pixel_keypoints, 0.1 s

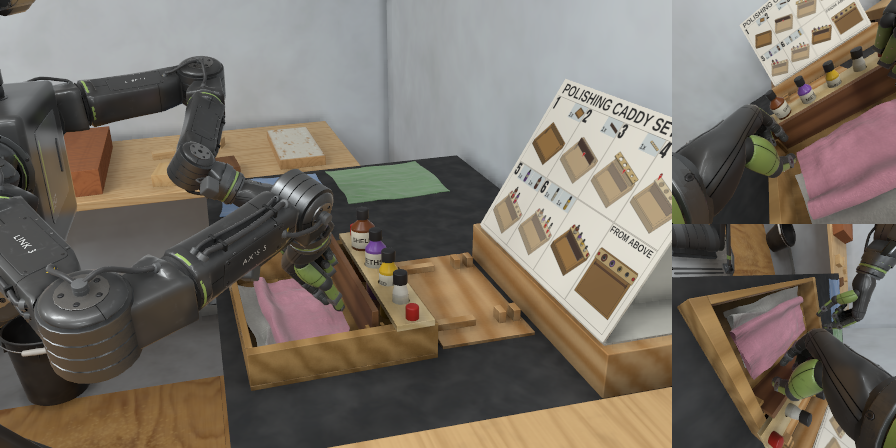R -9 113 1031, 52 74 44, -53 -12 84, 10, tips 15 29 124, 15 65 125, 7 43 74, -10 40 66, -21 39 59. L -73 35 1222, 37 88 30, -91 41 -7, 11, tips 15 -28 124, 15 -66 125, 7 -43 74, -10 -40 66, -21 -39 59. Base. Camera 591, -5 -92 -39

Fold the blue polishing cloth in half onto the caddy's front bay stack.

R445512496496603494483596498t500500500i500500500m500500500r500500500l501501499 L427425497445523497464510497t501501499i499500500m500500500l499500500 B500500500
